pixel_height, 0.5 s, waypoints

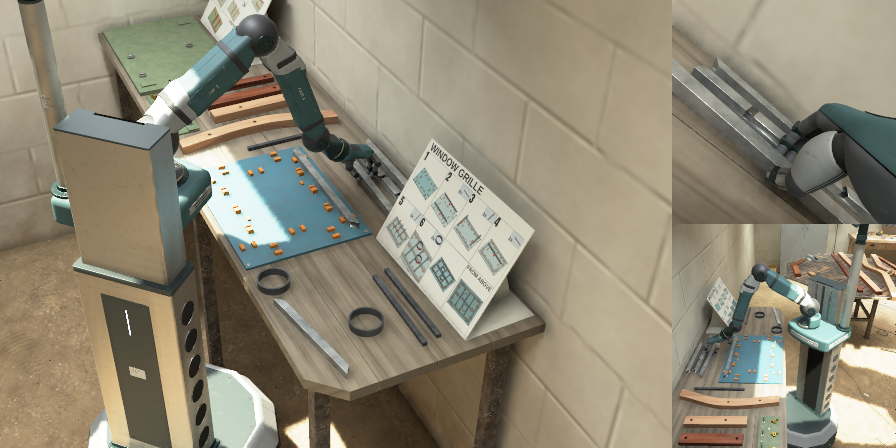R 77 1419 2119, 16 98 14, 88 -21 42, 15, tips 16 36 123, 21 66 125, 4 65 125. Base. Camera 1431, 0 60 80, 100 0 0

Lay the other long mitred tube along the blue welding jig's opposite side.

R360165042500500500485t503521491i499486496m500493498 B500500500
